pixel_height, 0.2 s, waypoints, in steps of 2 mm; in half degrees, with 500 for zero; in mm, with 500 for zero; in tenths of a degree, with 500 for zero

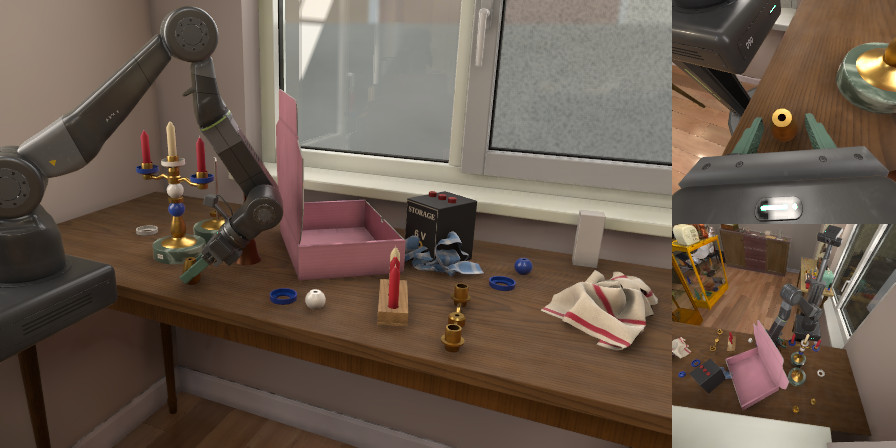R -311 486 1143, -74 67 3, 4 0 100, 60. Base. Camera 1373, 0 31 95, 100 -2 0

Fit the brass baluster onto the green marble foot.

R191272441500500500500 B500500500
